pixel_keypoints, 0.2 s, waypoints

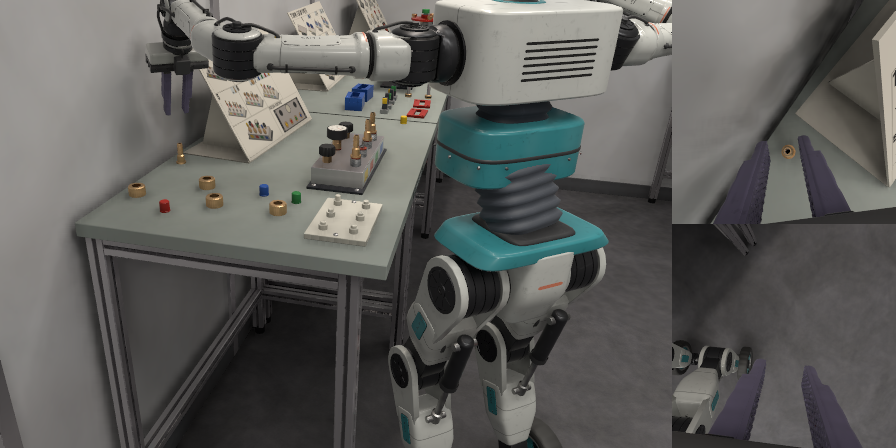R 615 -362 1629, -2 90 43, 93 -14 34, 40. L -378 -277 1461, -21 67 71, 88 -19 43, 32. Base. Camera 1390, 2 -90 -43

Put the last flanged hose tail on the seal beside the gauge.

R738225500 L343269503352330503330334503 B500500500
